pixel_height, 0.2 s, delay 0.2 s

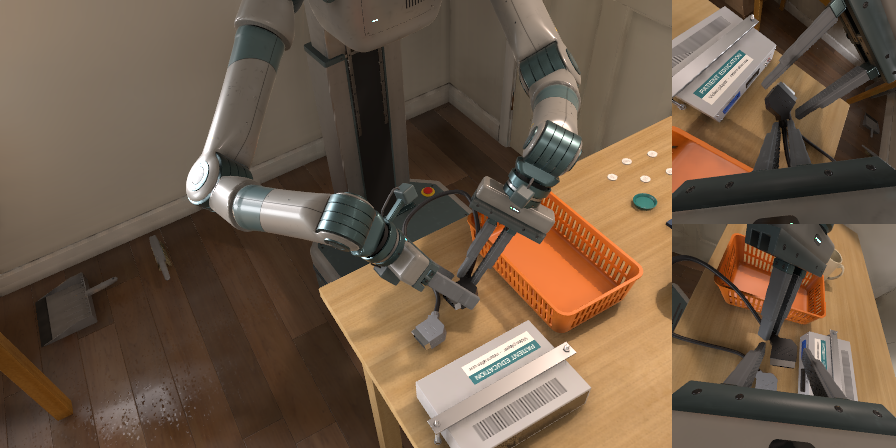R 92 803 587, 63 78 4, 40 -28 -87, 68. L 120 824 632, -51 82 -26, -83 -39 41, 14. Camera 914, -10 72 69, 99 14 0

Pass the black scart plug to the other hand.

R445282131500500500500 L469273090500500500486
